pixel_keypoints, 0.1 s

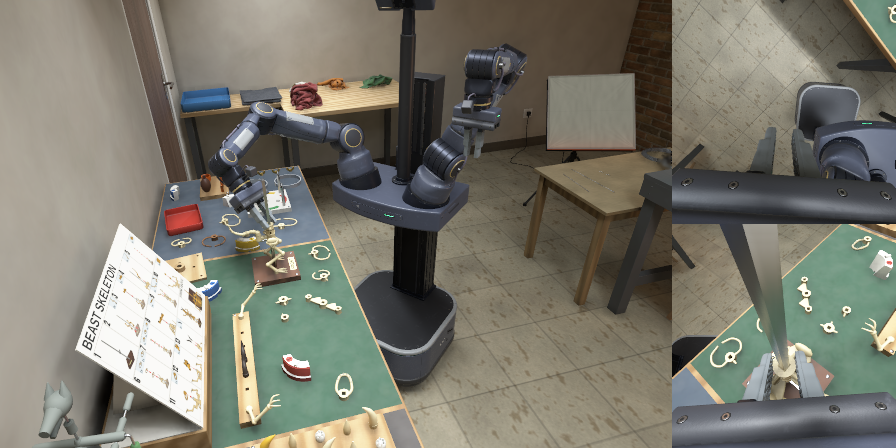R -202 -4 1336, 60 80 6, -53 45 -72, 25. L 362 -192 1186, 5 86 51, -80 -28 54, 18. Base. Camera 849, -5 -86 -51

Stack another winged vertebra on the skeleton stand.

R408450501434496495431500508 L639325500627389500641393500 B500500500
